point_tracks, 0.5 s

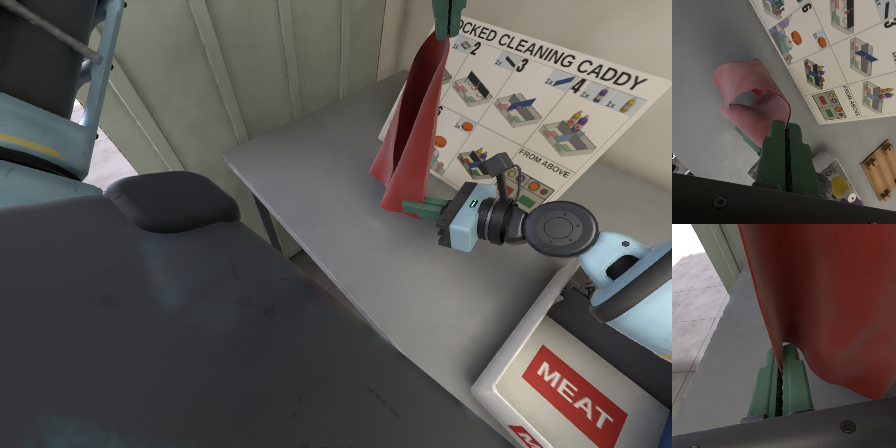R 136 -35 473, -71 -21 67, 63 -63 46, 2. L 126 -228 297, 32 31 89, 95 -10 -30, 2. Base. Head 40 54. Camera 1279, 0 -58 -81
0: (482.7, 217.0, 0.393)
1: (407.3, 207.5, 0.468)
2: (413.3, 200.3, 0.478)
10: (456.7, -143.5, 0.190)
11: (456.9, 18.7, 0.294)
12: (436.2, 25.1, 0.301)
base: (0.000, 0.000, 0.000)
head: (0.701, 0.950)

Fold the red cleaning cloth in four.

0: (542.2, 185.0, 0.326)
1: (450.1, 195.0, 0.423)
2: (456.2, 187.9, 0.431)
10: (458.7, -150.6, 0.204)
11: (452.2, 10.0, 0.310)
12: (435.0, 16.9, 0.313)
